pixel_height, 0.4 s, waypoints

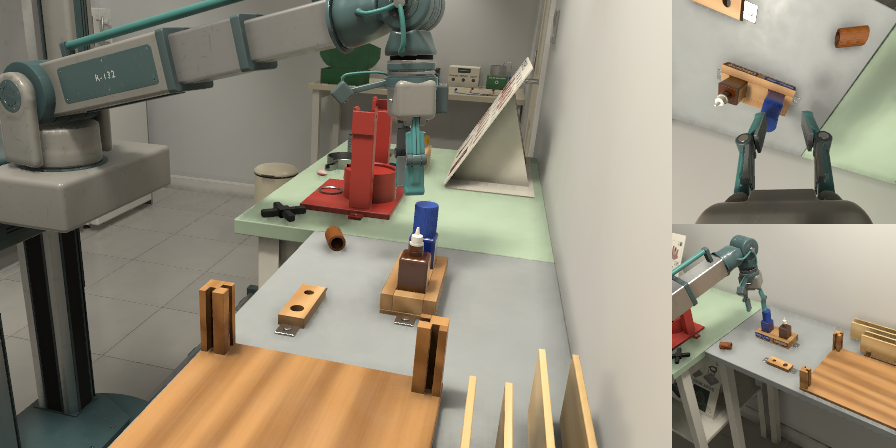R 110 209 797, 6 100 -8, -10 8 99, 45. Camera 345, 1 33 95, 100 -4 0

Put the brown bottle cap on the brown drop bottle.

R363177119479396511499
